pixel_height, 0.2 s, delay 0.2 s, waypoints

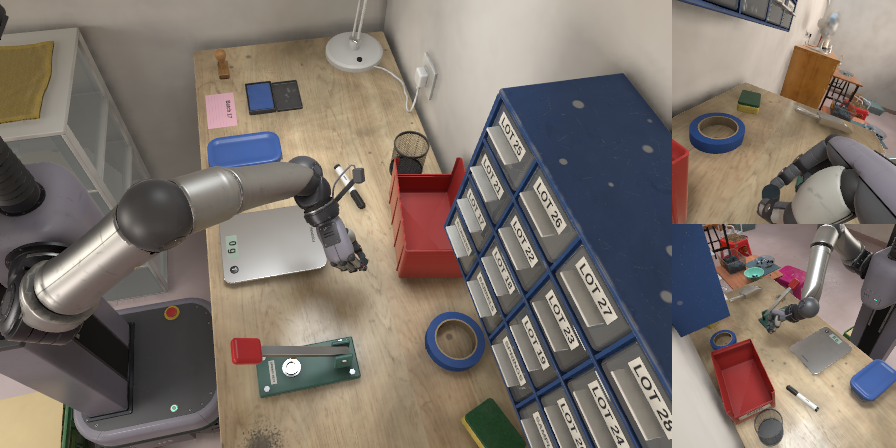R 70 790 424, 52 85 2, 9 -3 -100, 5, tips 12 26 104, 13 50 106, 6 37 56, -8 35 49. Camera 909, 2 84 54, 100 -3 0

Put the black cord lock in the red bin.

R381225149497472507495t500508498i501491497m500501499r500500500
